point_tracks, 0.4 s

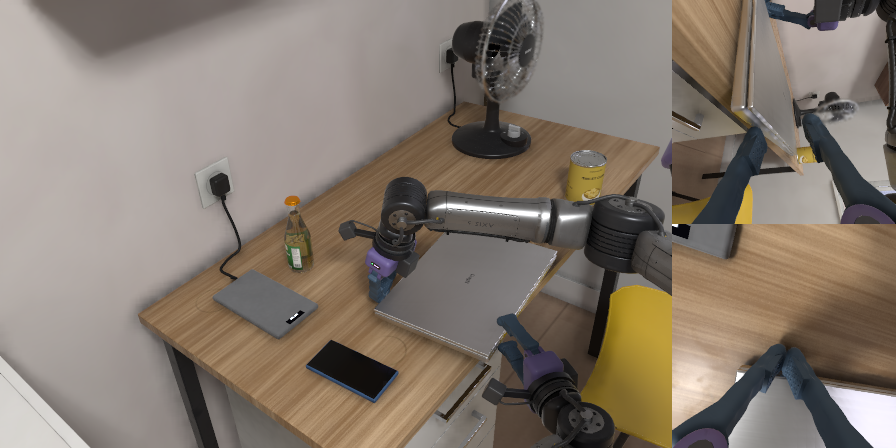R 78 122 1100, -14 72 68, 62 -48 62, 0. L 272 177 967, -21 -47 86, -16 -85 -50, 40. Camera 743, -8 -83 -56
0: (391.9, 244.5, 1.018)
1: (375.3, 294.2, 1.094)
2: (381.8, 288.1, 1.106)
10: (547.7, 389.1, 0.864)
11: (508.3, 321.1, 0.952)
12: (509.1, 349.9, 0.982)

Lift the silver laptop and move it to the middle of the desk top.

0: (390.2, 244.9, 1.018)
1: (374.3, 295.0, 1.094)
2: (381.0, 288.7, 1.106)
10: (552.4, 402.2, 0.864)
11: (513.9, 330.6, 0.949)
12: (512.8, 358.6, 0.981)
